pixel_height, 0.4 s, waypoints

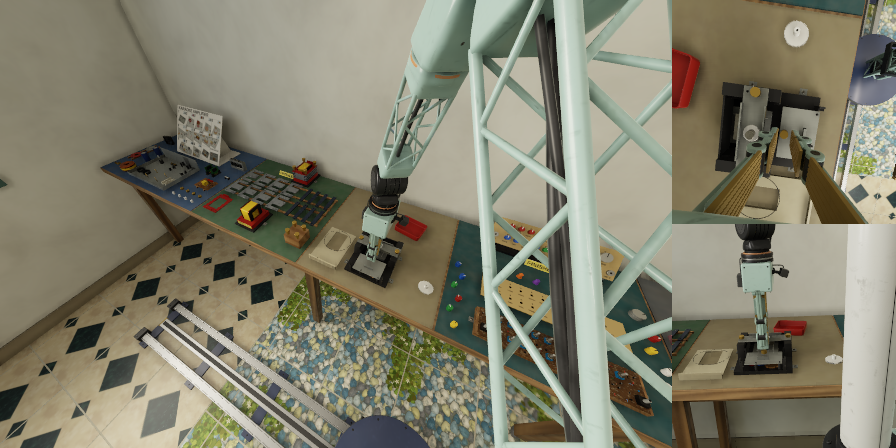R 145 700 522, 0 100 0, -48 0 -88, 25. Camera 782, 0 72 70, 100 0 0

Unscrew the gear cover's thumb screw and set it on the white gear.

R372255060498500500500
